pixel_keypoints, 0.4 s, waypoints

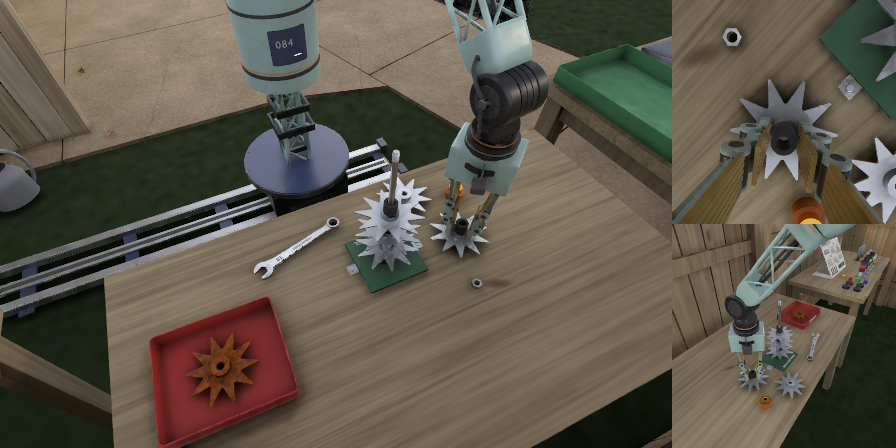R 282 5 872, 4 61 79, -87 -37 33, 33. Camera 741, -4 -62 -79

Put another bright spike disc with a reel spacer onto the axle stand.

R649365345645443364622432362
